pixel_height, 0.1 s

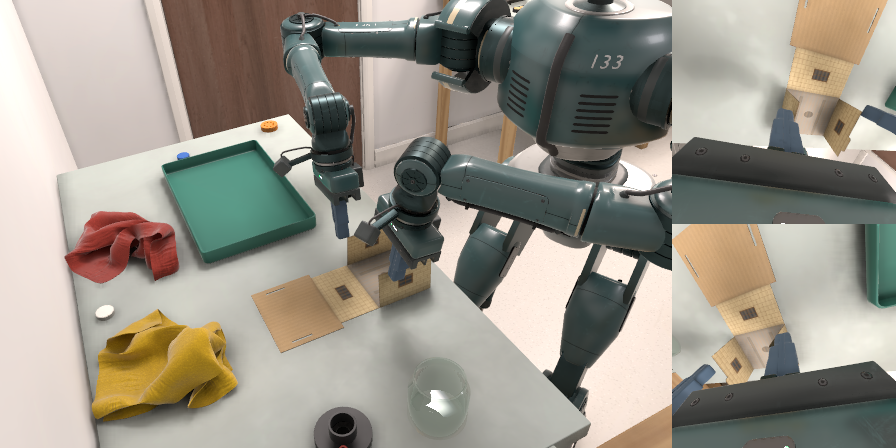R -22 604 774, 7 98 -21, -33 22 92, 0. L 62 590 647, -14 98 13, -42 -18 89, 0. Base. Camera 674, -3 61 80, 100 5 0

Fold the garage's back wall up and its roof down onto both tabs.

R329229078499519500501 L403253107488499512515
